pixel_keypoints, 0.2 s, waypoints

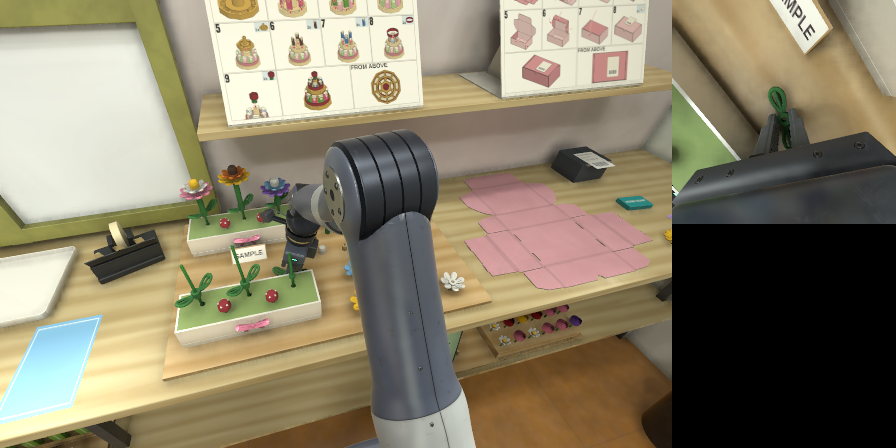R -112 115 788, -25 72 65, 9 -65 75, 17. Base. Head -14 41. Camera 634, 0 -75 -66

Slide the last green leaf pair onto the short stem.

R462505471452564478455550472 B500500500
